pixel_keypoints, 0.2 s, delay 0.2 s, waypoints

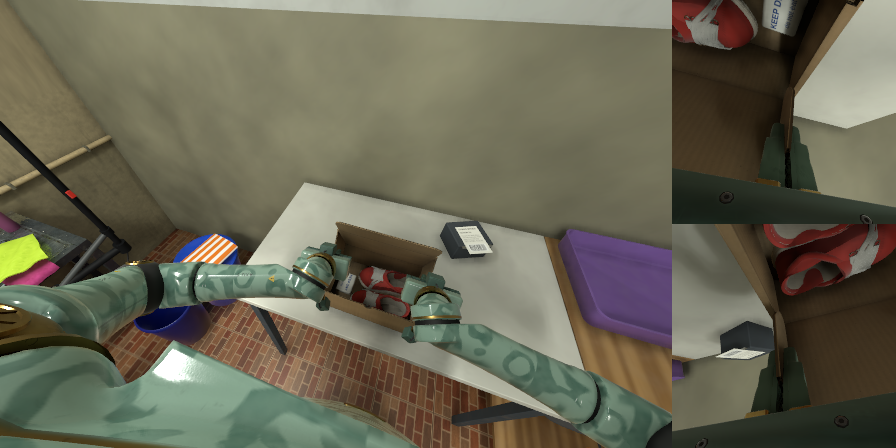R 226 141 596, 28 -11 95, -93 -28 24, 2. L 0 79 647, 25 -12 96, -95 -21 22, 2. Base. Camera 700, 0 -68 -74

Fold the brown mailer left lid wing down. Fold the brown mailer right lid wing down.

R588639524589596513583592510 L483585519495552507501553509 B500500500
